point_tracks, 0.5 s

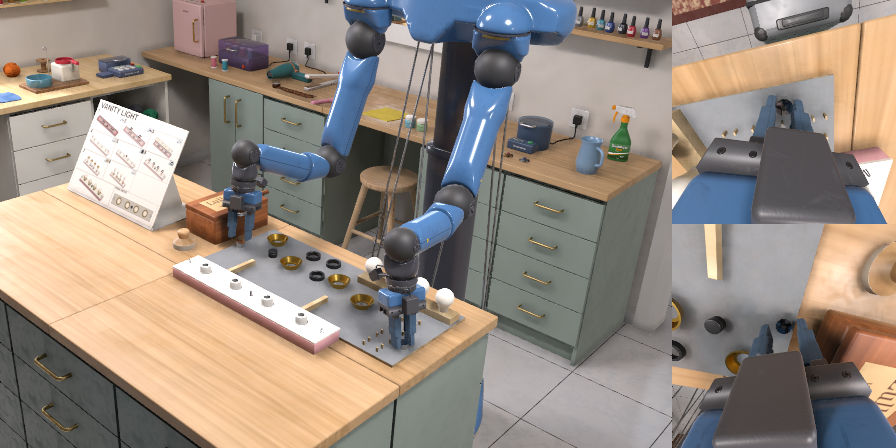R -261 27 2162, -10 96 27, -95 -17 28, 37. L 148 257 1760, 4 96 28, -90 16 -41, 24. Base. Camera 999, 4 -90 -43
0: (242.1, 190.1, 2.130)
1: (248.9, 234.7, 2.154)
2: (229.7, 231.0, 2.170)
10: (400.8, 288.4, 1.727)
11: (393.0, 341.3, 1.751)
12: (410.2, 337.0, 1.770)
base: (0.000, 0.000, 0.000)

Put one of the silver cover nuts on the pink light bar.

10: (397.9, 281.1, 1.719)
11: (394.4, 333.2, 1.749)
12: (402.5, 331.4, 1.757)
